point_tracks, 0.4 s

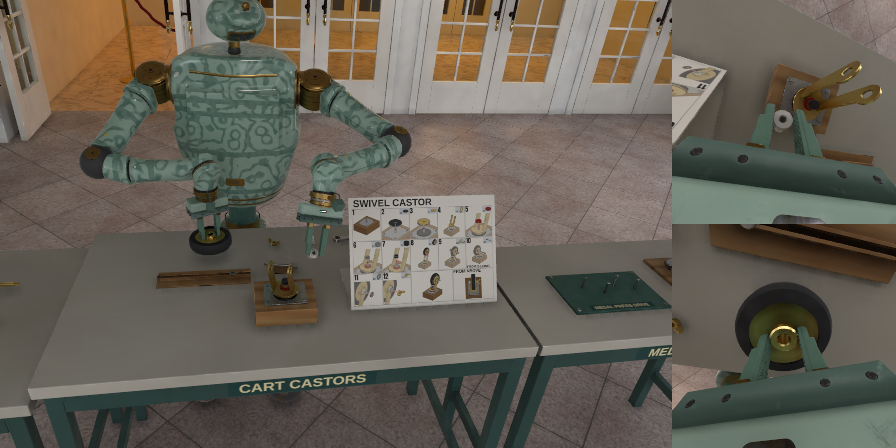R -377 26 1536, -5 85 52, -84 24 -49, 36. L -55 69 1332, -15 98 11, -95 -11 -30, 25. Base. Camera 902, 6 -86 -50
0: (205.7, 196.5, 1.474)
1: (217.7, 229.5, 1.550)
2: (199.8, 234.3, 1.523)
10: (320.6, 204.1, 1.319)
11: (305.3, 249.0, 1.326)
12: (321.9, 250.7, 1.339)
base: (0.000, 0.000, 0.000)

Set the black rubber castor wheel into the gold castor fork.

0: (198.6, 194.2, 1.385)
1: (219.5, 227.1, 1.455)
2: (212.4, 229.5, 1.455)
10: (342.4, 215.2, 1.269)
11: (318.4, 256.2, 1.290)
12: (324.0, 257.0, 1.304)
